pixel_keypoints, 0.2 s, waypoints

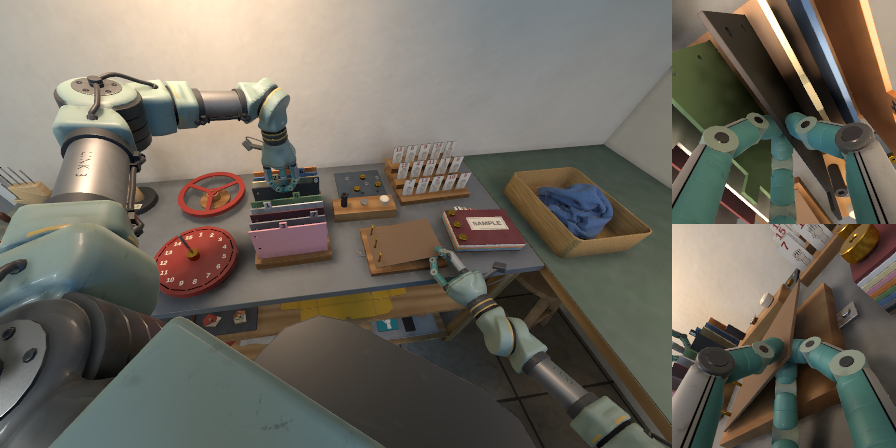R 279 78 703, -36 -69 63, 11 64 76, 0, tips 0 -8 146, 5 5 146, -5 5 145. L -146 -106 735, 0 66 75, -15 -74 65, 0, tips 0 9 146, 5 -5 146, -5 -5 145. Base. Head 28 48. Camera 623, 0 -66 -75

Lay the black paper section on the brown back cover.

R642600478609542490608551496t500496500i504502500m496502500 L436353428445408454445427418t500472480i469519469m530520472 B500500500 E500500
